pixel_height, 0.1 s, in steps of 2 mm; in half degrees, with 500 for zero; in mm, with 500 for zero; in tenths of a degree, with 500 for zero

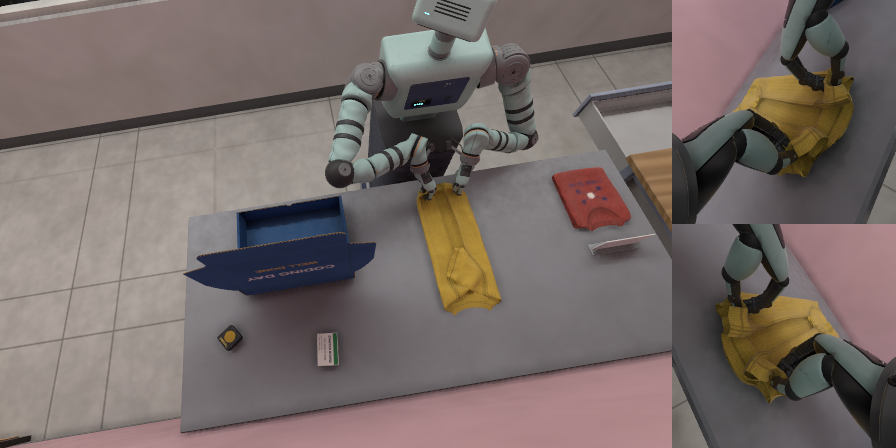R 269 1061 578, 0 100 0, 48 0 -88, 3, tips 13 33 103, 17 48 104, 3 49 105. L 381 1060 593, -1 100 -3, 22 3 98, 1, tips 14 -36 103, 17 -49 104, 3 -49 105. Base. Camera 1889, -5 92 40, 100 6 0

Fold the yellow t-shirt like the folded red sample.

R425192420500500500497t501512496i500492497m500497499 L456188420500500500499t501491496i500508497m500502499 B500500500
